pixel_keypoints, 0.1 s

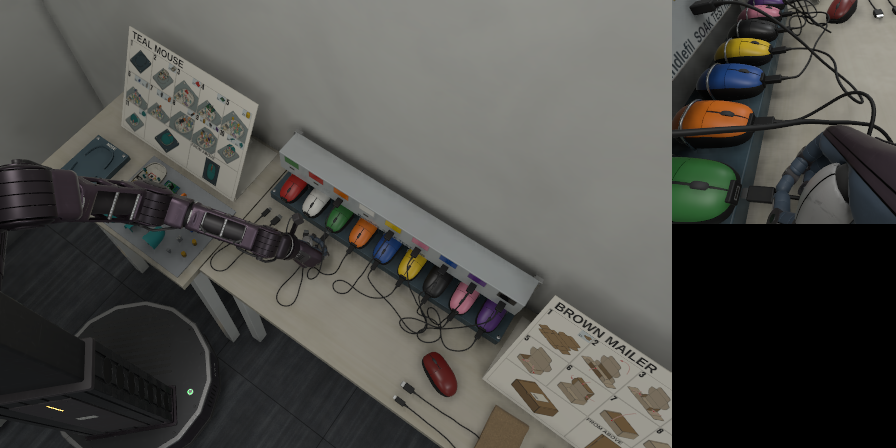R -38 46 1374, 28 -35 89, 63 77 10, 0, tips 14 33 91, 16 42 92, 6 36 57, -8 35 51, -18 34 46. Base. Camera 1293, 2 -43 -90

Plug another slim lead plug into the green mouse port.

R470552501483519501488528501t501504498i501496497m500500500r500500499l500500500 B500500500
